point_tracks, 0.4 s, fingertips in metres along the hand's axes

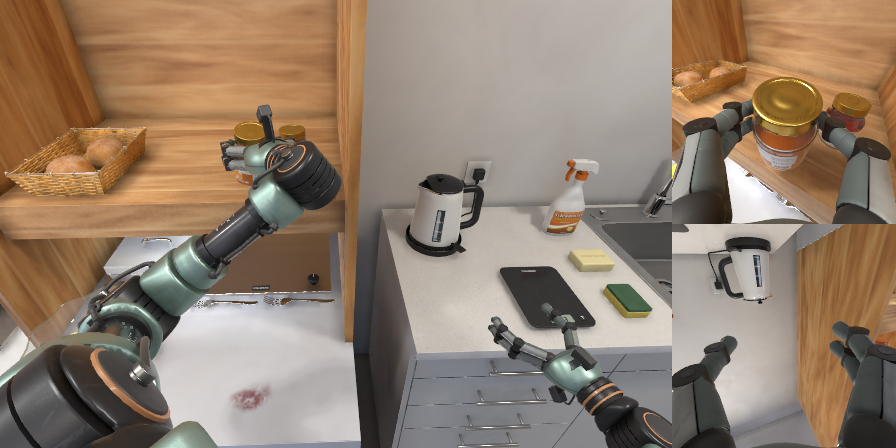R 359 182 691, -34 -55 76, -94 20 -28, 106, tips 0 -62 145, 12 60 146, -12 61 146. L -157 -143 666, -51 -34 79, 85 -30 42, 62, tips 0 43 145, 12 -34 146, -12 -38 147. Camera 763, 0 -81 -59
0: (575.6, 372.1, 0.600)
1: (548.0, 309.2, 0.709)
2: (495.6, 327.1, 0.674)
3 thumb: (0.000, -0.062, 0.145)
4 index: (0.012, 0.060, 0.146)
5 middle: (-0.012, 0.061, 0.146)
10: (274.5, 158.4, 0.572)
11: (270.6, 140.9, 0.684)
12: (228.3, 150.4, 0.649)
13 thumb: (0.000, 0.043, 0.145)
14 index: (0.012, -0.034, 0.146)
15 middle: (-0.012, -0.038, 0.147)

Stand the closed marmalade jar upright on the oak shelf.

0: (575.8, 372.3, 0.599)
1: (548.1, 309.2, 0.708)
2: (495.8, 327.1, 0.673)
4 index: (0.012, 0.061, 0.146)
5 middle: (-0.012, 0.060, 0.147)
10: (249.2, 139.0, 0.619)
11: (243.5, 138.8, 0.734)
12: (211.5, 147.1, 0.701)
13 thumb: (0.000, 0.016, 0.140)
14 index: (0.012, -0.014, 0.142)
15 middle: (-0.012, -0.012, 0.141)
